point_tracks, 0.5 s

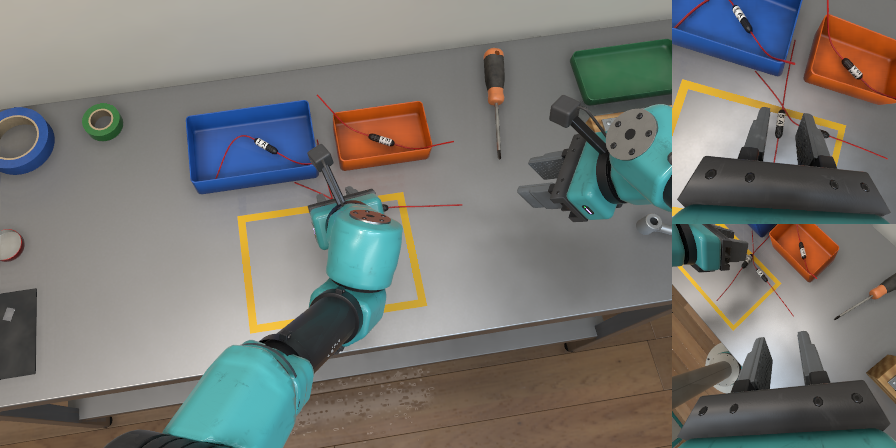R 262 -54 786, -55 3 83, 43 -85 32, 34. L 3 -30 911, -17 -30 94, 96 -26 9, 34. Camera 910, 0 -35 -94
0: (626.4, 171.4, 0.686)
1: (531.3, 198.4, 0.778)
2: (544.7, 164.2, 0.795)
10: (352.4, 228.2, 0.798)
11: (354.0, 198.6, 0.913)
12: (319.5, 207.7, 0.908)

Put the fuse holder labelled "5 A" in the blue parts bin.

0: (626.6, 171.5, 0.686)
1: (531.5, 198.5, 0.778)
2: (544.8, 164.2, 0.795)
10: (352.1, 237.2, 0.836)
11: (351.5, 208.2, 0.951)
12: (322.8, 215.9, 0.947)
